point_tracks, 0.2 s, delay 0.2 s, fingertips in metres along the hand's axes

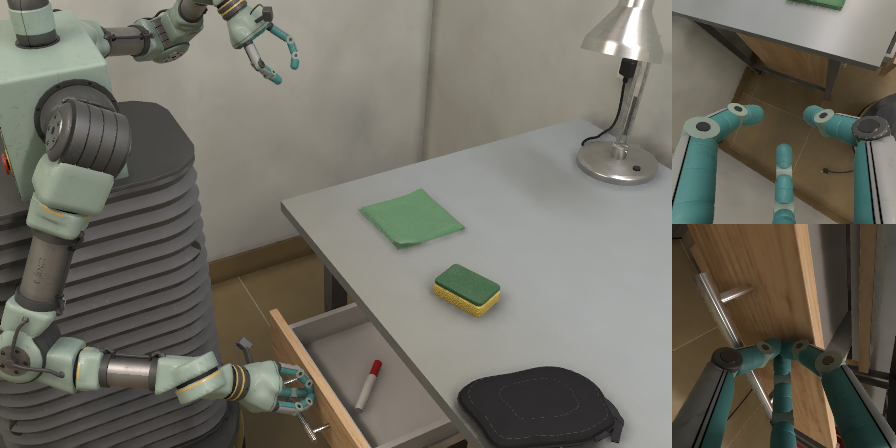R -53 309 1351, 73 25 63, 68 -23 -70, 0, tips 0 -11 147, 4 1 146, -8 3 149. L -117 -320 1560, 58 75 32, -24 53 -81, 45, tips 0 30 146, 27 -15 146, -26 -15 146. Camera 1576, 0 -82 -58
0: (253.3, 384.4, 1.275)
1: (302.3, 392.0, 1.358)
2: (309.5, 391.2, 1.344)
3 thumb: (0.000, -0.011, 0.147)
4 index: (0.004, 0.001, 0.146)
5 middle: (-0.008, 0.003, 0.149)
10: (244.7, 24.1, 1.522)
11: (275.1, 77.3, 1.534)
12: (284.4, 66.1, 1.587)
13 thumb: (0.000, 0.030, 0.146)
14 index: (0.027, -0.015, 0.146)
15 middle: (-0.026, -0.015, 0.146)

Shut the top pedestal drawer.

0: (306.7, 363.9, 1.313)
1: (351.3, 372.6, 1.396)
2: (358.7, 371.6, 1.382)
3 thumb: (0.000, -0.005, 0.145)
4 index: (0.000, -0.001, 0.144)
5 middle: (0.000, -0.001, 0.144)
10: (244.7, 24.0, 1.522)
11: (275.1, 77.2, 1.534)
12: (284.3, 66.0, 1.587)
15 middle: (-0.026, -0.015, 0.147)
